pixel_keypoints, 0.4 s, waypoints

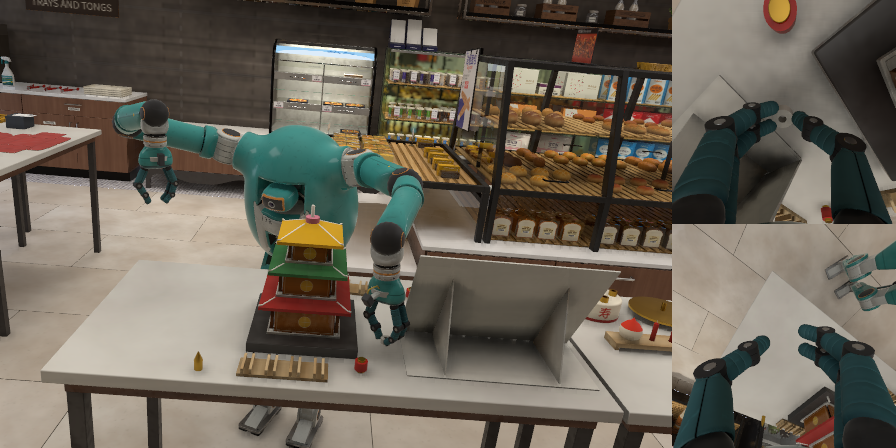R -501 -73 1535, -8 94 32, 77 -14 62, 31, tips 0 -24 145, 12 23 146, -12 24 146. L 111 253 1249, 1 95 31, -75 -20 63, 15, tips 0 17 145, 12 -14 146, -12 -15 146. Base. Camera 678, 8 -94 -32

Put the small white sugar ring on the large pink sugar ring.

R320396500311461498331458502t500499500i500500500m500500500 L541504501536577497543580505t500494497i500503499m500505498 B500500500
